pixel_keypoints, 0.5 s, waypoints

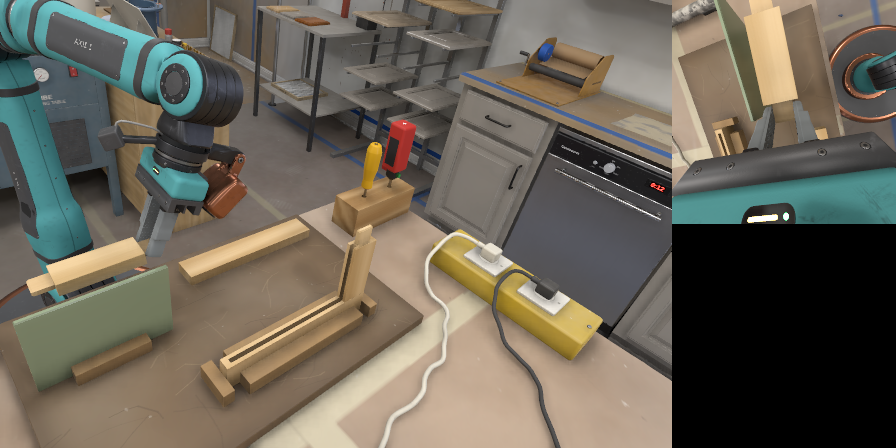R -262 25 642, -40 87 28, -64 -48 60, 27. Camera 584, 15 -81 -57

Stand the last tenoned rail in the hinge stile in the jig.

R335318340344471367346464357
